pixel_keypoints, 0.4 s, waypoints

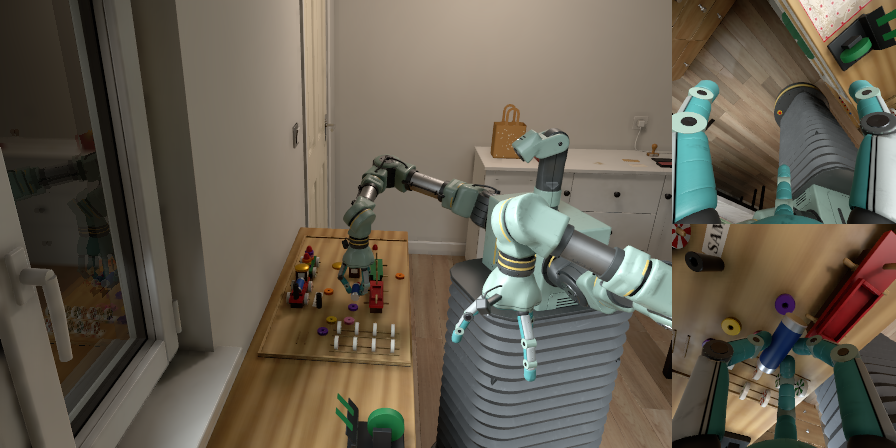R 66 200 1642, -1 92 39, 100 4 -8, 23, tips 0 -23 147, 12 12 144, -12 12 144. L 299 212 951, 0 92 39, -96 -11 27, 142, tips 0 82 147, 71 -41 147, -71 -41 147. Base. Camera 1697, 0 -92 -39

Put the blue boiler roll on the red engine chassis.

R542534535538585534546586535t500513494i494492496m507492496 L675588501620664501715688501 B500500500
